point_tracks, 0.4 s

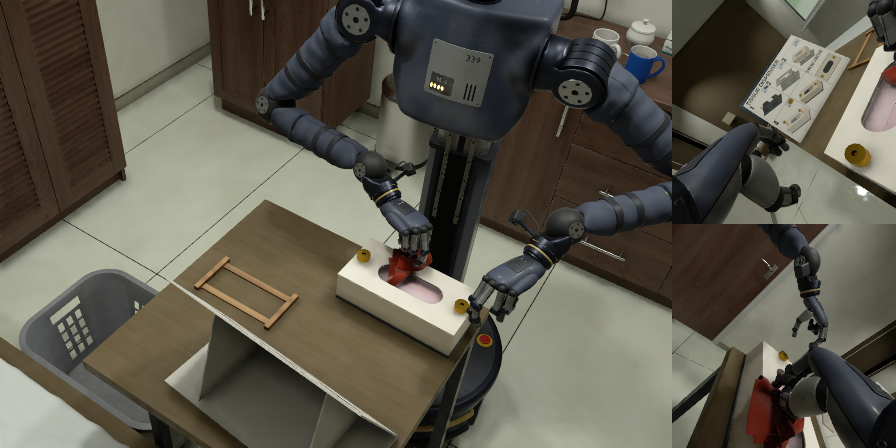R 174 76 1524, 11 94 31, 66 17 -73, 0, tips 18 37 125, 26 51 126, 6 49 126, -10 43 56, -22 42 51. L 289 176 1356, -24 91 34, 83 0 56, 50, tips 15 -14 124, 23 -79 125, 6 -80 125, -10 -41 66, -22 -39 59. Base. Camera 1974, 5 -73 -69
0: (412.5, 205.2, 1.487)
1: (413.1, 257.9, 1.531)
2: (420.1, 259.8, 1.517)
3: (0.018, 0.037, 0.125)
4: (0.026, 0.051, 0.126)
5: (0.006, 0.049, 0.126)
6: (-0.010, 0.043, 0.056)
7: (-0.022, 0.042, 0.051)
10: (507.9, 259.5, 1.315)
11: (500.5, 314.7, 1.375)
12: (474.4, 317.2, 1.336)
13: (0.015, -0.014, 0.124)
14: (0.023, -0.079, 0.125)
15: (0.006, -0.080, 0.125)
16: (-0.010, -0.041, 0.066)
17: (-0.022, -0.039, 0.059)
base: (0.000, 0.000, 0.000)

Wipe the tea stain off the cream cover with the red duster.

0: (383.6, 192.7, 1.514)
1: (385.1, 244.9, 1.559)
2: (391.7, 246.6, 1.544)
3: (0.020, 0.075, 0.106)
4: (0.019, 0.033, 0.117)
5: (0.004, 0.031, 0.114)
7: (-0.021, 0.041, 0.051)
10: (507.2, 259.1, 1.315)
11: (499.9, 314.4, 1.376)
12: (473.7, 316.9, 1.336)
13: (0.015, -0.015, 0.124)
14: (0.023, -0.080, 0.125)
16: (-0.010, -0.041, 0.067)
17: (-0.021, -0.039, 0.058)
